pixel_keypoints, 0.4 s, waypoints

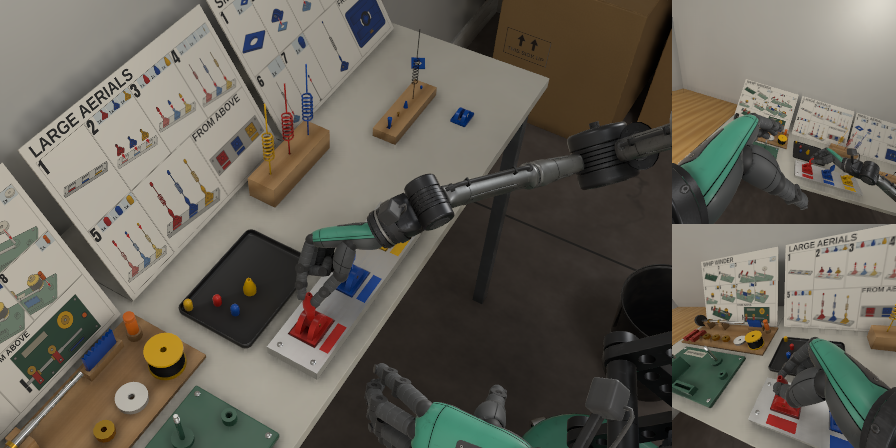R -37 104 1208, -38 91 14, -86 -41 32, 1, tips 16 36 124, 16 58 126, 7 45 63, -10 43 56, -22 42 51. L 101 159 800, -4 -25 97, 98 15 8, 96, tips 15 12 123, 21 -106 124, 4 -106 125, -13 -107 122, -28 -104 102. Base. Camera 1081, 0 -65 -76

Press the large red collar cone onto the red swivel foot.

R505495501481610501467599502t501496499i500503499m500500500r500500500l500500500 L625835500 B500500500
